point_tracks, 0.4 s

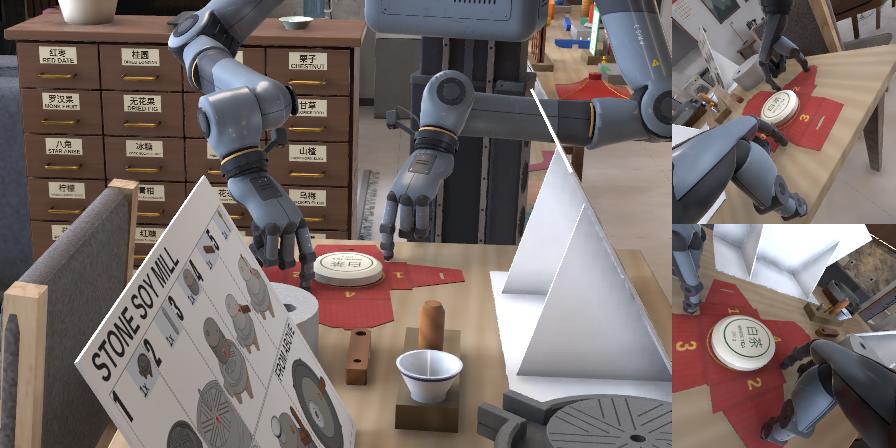R -79 64 1533, -6 93 37, 64 32 -70, 51, tips 17 1 124, 28 93 125, 6 44 75, -13 40 67. L 106 25 1661, 1 93 36, 45 -32 83, 51, tips 17 -1 124, 28 -92 125, 6 -44 75, -13 -40 67. Base. Camera 555, 1 -95 -31
0: (280.5, 186.9, 1.489)
1: (261.9, 260.6, 1.558)
2: (293.0, 278.5, 1.508)
3: (0.017, 0.001, 0.124)
4: (0.028, 0.093, 0.125)
5: (0.006, 0.044, 0.075)
6: (-0.013, 0.040, 0.067)
10: (408.1, 162.7, 1.618)
11: (416.0, 231.9, 1.690)
12: (397.2, 248.0, 1.632)
13: (0.017, -0.001, 0.124)
14: (0.028, -0.092, 0.125)
15: (0.006, -0.044, 0.075)
16: (-0.013, -0.040, 0.067)
base: (0.000, 0.000, 0.000)

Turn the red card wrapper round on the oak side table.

0: (292.3, 191.2, 1.478)
1: (271.9, 264.8, 1.547)
2: (304.5, 283.5, 1.497)
3: (0.017, 0.002, 0.124)
4: (0.028, 0.094, 0.125)
10: (406.9, 163.8, 1.620)
11: (414.3, 232.5, 1.693)
12: (397.1, 248.8, 1.635)
14: (0.028, -0.090, 0.125)
